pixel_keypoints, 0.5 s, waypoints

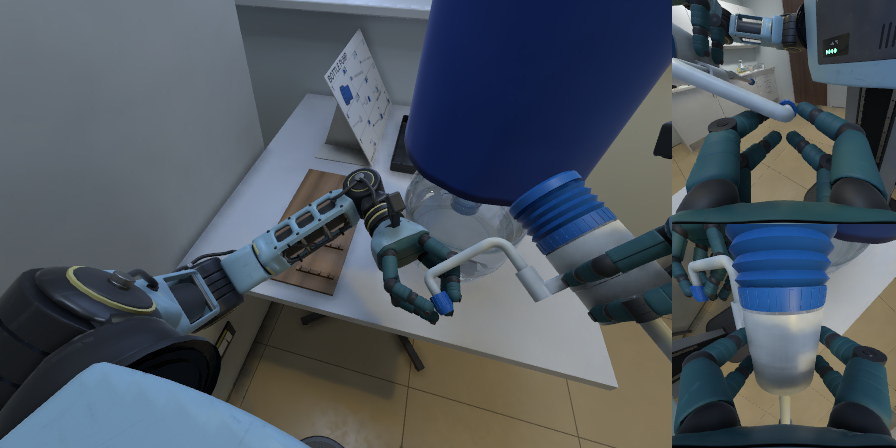R 275 53 296, -9 46 88, 92 -30 26, 63, tips 18 -40 130, 19 39 131, -19 39 131, -19 -39 131. L 128 99 380, 35 68 -65, -92 37 -11, 20, tips 19 21 131, 19 -15 132, -19 -10 131, -19 11 131. Base. Head 35 48. Camera 1311, 0 -67 -74

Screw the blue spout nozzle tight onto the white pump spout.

R904492497757599505804562492t500535490i504447478m504448478r504552478 L555517500594622502608612498t500483493i500526487m500525486r500474486 B500500500
